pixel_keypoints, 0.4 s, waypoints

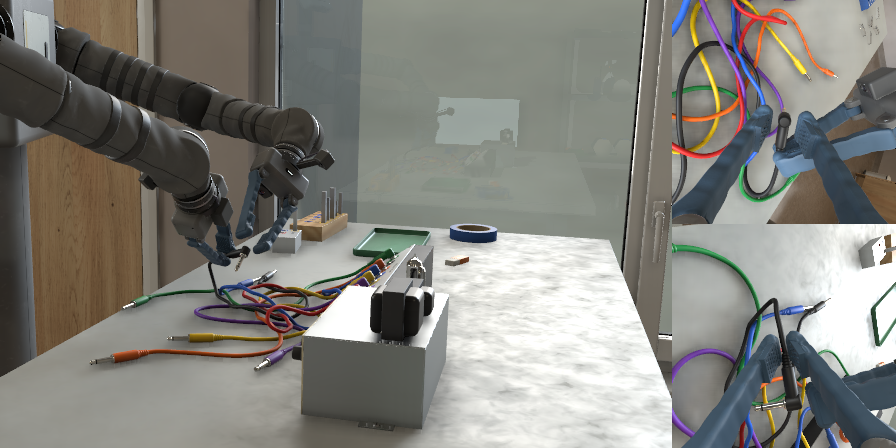R -188 48 1356, 13 55 82, 33 -81 49, 7. L -134 22 1342, -26 75 -61, -64 -61 -47, 25. Camera 388, 2 -98 -18

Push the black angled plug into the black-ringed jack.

R368481500384549501389534499 L436448495405514494424539494
